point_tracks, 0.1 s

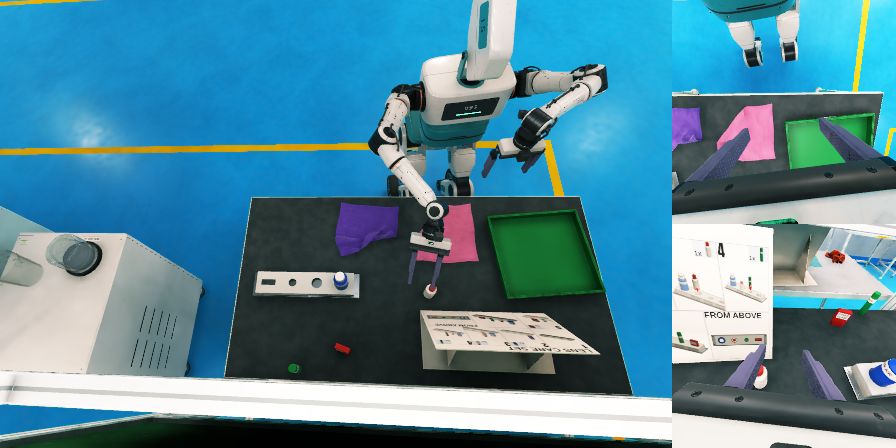R 293 200 1223, -13 95 29, -97 -19 17, 66. L 590 -185 1246, 8 41 91, 99 -12 -3, 128. Base. Camera 1375, -8 -41 -91
0: (427.5, 248.7, 1.189)
1: (433.0, 283.9, 1.216)
2: (407.7, 278.5, 1.230)
10: (516.8, 149.8, 1.137)
11: (524.9, 167.6, 1.244)
12: (482.3, 172.8, 1.249)
base: (0.000, 0.000, 0.000)

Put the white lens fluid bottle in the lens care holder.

0: (437.8, 250.3, 1.197)
1: (443.4, 285.4, 1.222)
2: (418.1, 280.3, 1.236)
